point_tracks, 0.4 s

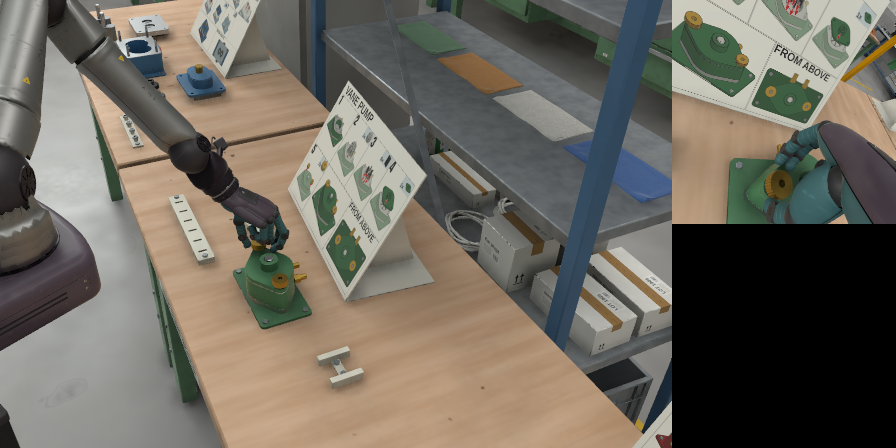R -149 38 1384, -1 82 58, 100 6 -7, 38, tips 15 21 124, 23 73 126, 7 74 125, -10 40 66, -21 39 59. Base. Camera 927, 1 -81 -59
0: (256.1, 190.9, 1.315)
1: (245.0, 241.0, 1.387)
2: (274.1, 242.9, 1.382)
3: (0.015, 0.021, 0.124)
4: (0.023, 0.073, 0.126)
5: (0.007, 0.074, 0.125)
6: (-0.010, 0.040, 0.066)
7: (-0.021, 0.039, 0.059)
base: (0.000, 0.000, 0.000)

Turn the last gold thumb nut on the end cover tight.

0: (254.4, 190.6, 1.316)
1: (248.4, 248.7, 1.367)
2: (268.2, 234.7, 1.404)
5: (0.007, 0.073, 0.126)
